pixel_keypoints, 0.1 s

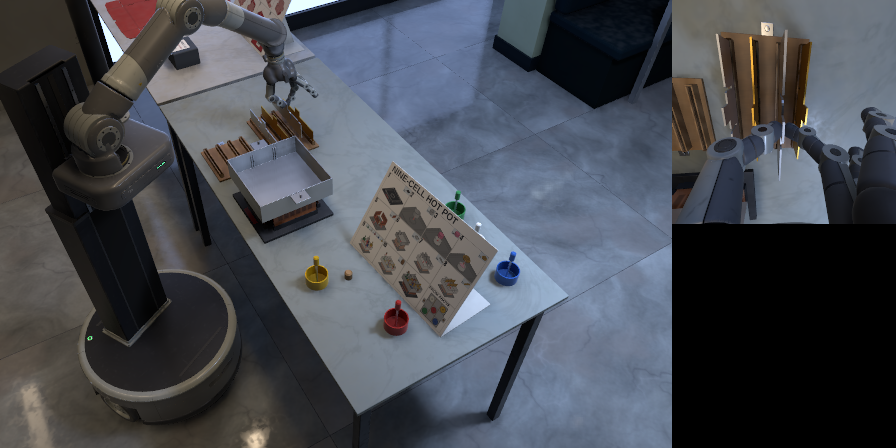R -183 -441 2151, 10 64 76, 86 -44 25, 0, tips 0 -13 175, 30 106 171, 0 8 178, -30 106 171. Base. Camera 2199, 0 -69 -73

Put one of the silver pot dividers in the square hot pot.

R442254478445299479450295479t500510496i500493504m500483492r500493503 B500500500
